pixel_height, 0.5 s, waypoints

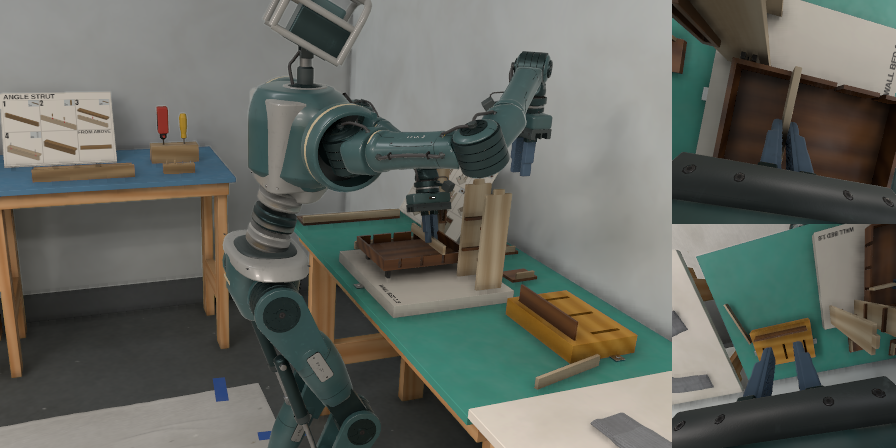R 401 355 1450, 0 100 0, -34 0 94, 24. L 277 636 1784, 11 94 -32, -94 -1 -34, 7. Base. Camera 744, 1 32 95, 100 -3 0

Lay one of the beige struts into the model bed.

R520167389 L430242095500500500493 B500500500
